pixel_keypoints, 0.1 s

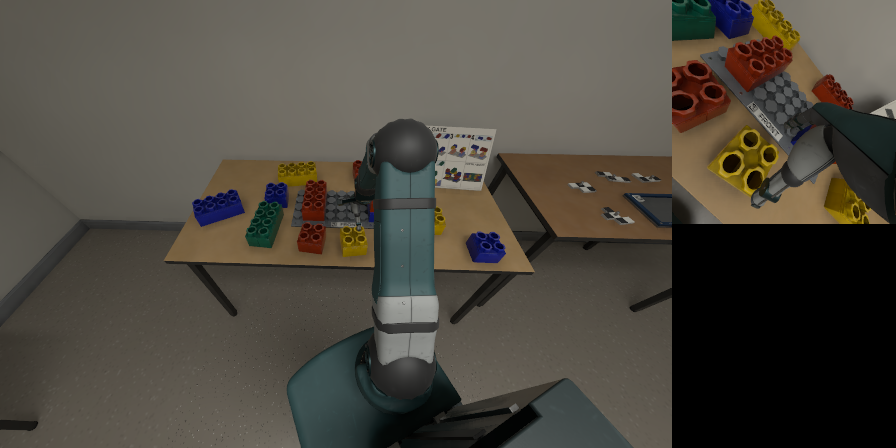R 79 -20 944, 5 81 59, -9 -59 81, 96, tips 15 -13 123, 21 106 124, 4 106 125. Base. Camera 856, 0 -66 -75

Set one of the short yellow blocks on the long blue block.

R517455501520508501515483501t500500500i500500500m500500500 B500500500
